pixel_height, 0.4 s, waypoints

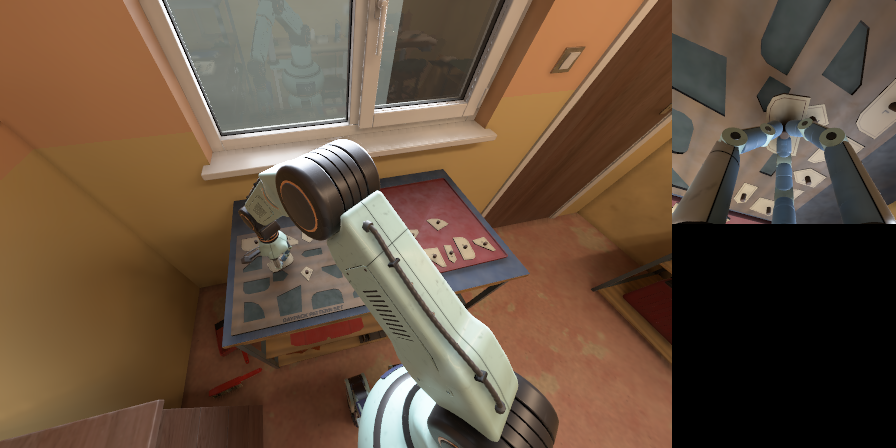R -193 687 384, 2 100 1, -23 0 97, 6, tips 0 -10 146, 10 5 146, -11 6 146. Base. Head -13 52. Camera 754, 0 78 62, 100 0 0

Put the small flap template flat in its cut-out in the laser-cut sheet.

R257277052498539501494t500512494i484491490m517490489 B500500500 E500499
